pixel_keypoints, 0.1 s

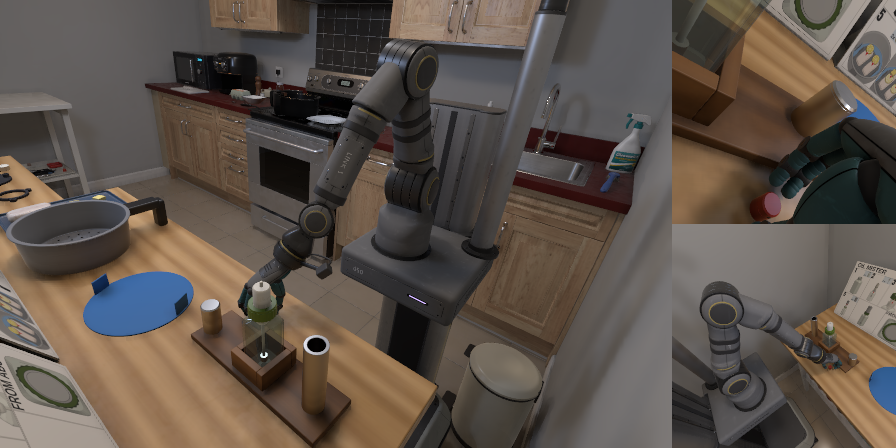R -141 174 691, -7 88 46, -93 11 -35, 29, tips 12 19 105, 17 60 105, 4 60 105. Base. Camera 500, 7 -89 -46

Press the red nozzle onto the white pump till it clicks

R426555500441627501414635498t500501500i500500500m500499500 B500500500
